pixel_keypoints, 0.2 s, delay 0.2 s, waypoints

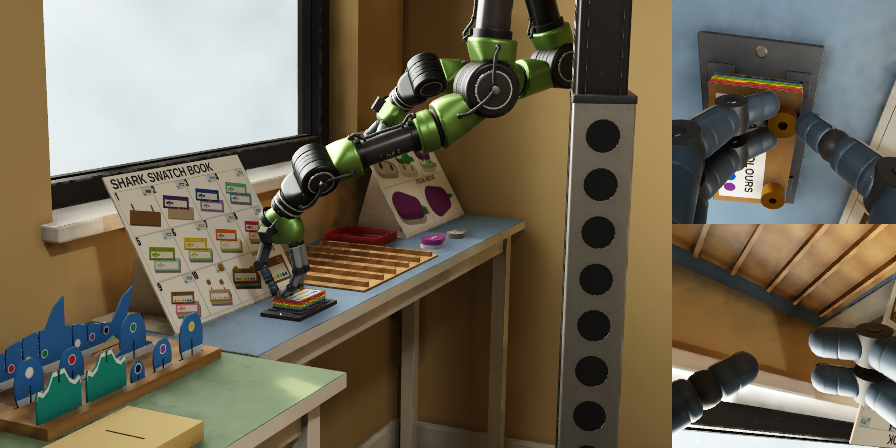R 62 -147 2340, -53 84 10, 21 24 -95, 27, tips 0 -22 129, 12 21 130, -12 22 130. L -100 119 1954, 0 99 17, -90 -7 43, 10, tips 0 15 146, 12 -11 147, -12 -11 147. Base. Camera 1270, 0 -98 -18

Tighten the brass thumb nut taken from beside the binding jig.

R555332500524398501529403499t500499500i500500500m500500500 L445499501445591502447596499t500486495i500507497m500506497 B500500500
